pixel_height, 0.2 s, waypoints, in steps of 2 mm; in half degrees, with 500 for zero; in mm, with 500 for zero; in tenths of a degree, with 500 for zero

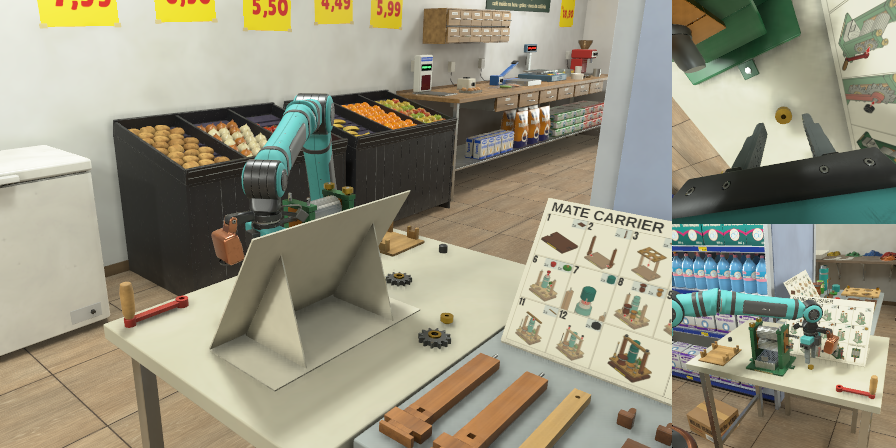R -154 523 1213, 0 100 0, 61 0 -79, 50. Base. Camera 1401, 0 31 95, 100 0 0

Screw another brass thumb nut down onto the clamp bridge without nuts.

R267275438500499500500 B500500500
